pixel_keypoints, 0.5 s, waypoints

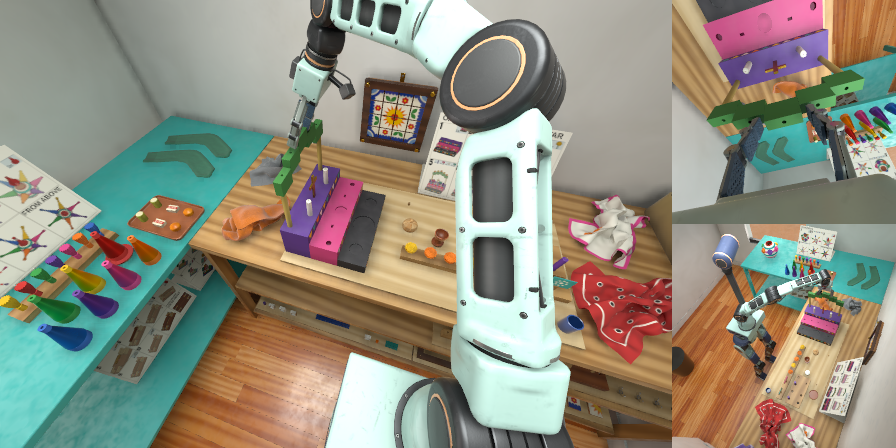R -94 -241 675, -33 50 80, -30 75 -59, 76. Base. Camera 752, 0 -62 -79

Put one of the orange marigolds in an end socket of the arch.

R485281448478335457464365453 B500500500
